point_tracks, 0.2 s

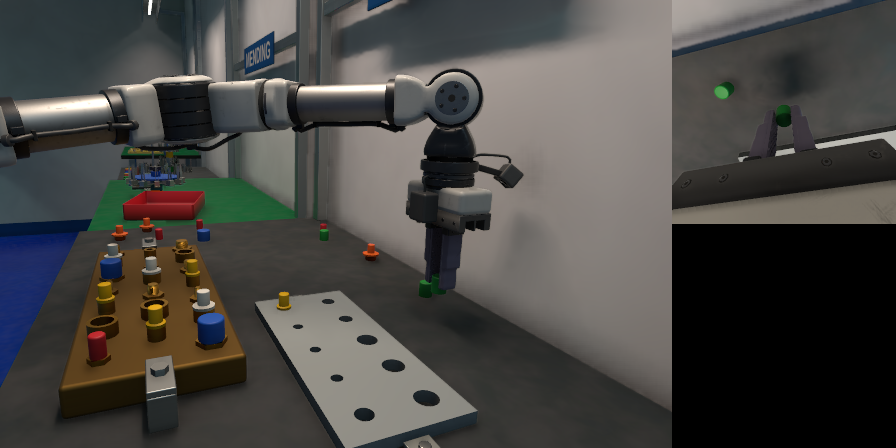R 137 69 576, -2 97 22, 41 21 -89, 19. Base. Camera 256, 3 -97 -23
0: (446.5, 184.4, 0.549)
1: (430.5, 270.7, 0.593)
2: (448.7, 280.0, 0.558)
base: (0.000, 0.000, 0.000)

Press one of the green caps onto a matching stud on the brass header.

0: (403.8, 171.3, 0.560)
1: (394.5, 258.9, 0.596)
2: (402.6, 263.2, 0.578)
